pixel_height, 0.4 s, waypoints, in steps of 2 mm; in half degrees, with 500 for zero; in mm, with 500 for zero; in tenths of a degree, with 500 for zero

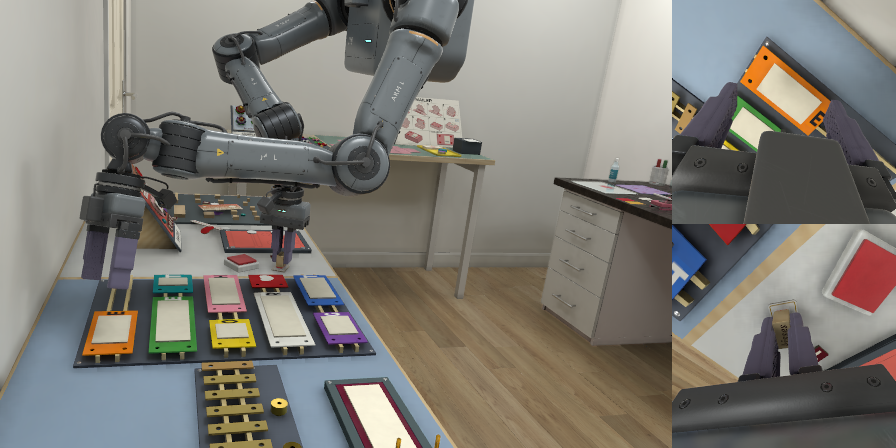R -76 428 1212, 0 100 0, -97 0 24, 15. L -313 349 830, -5 95 -32, -65 21 73, 94. Base. Camera 1276, 3 27 96, 100 -10 0

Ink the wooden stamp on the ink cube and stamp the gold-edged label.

R281258421500500500493 L104275463 B500500500
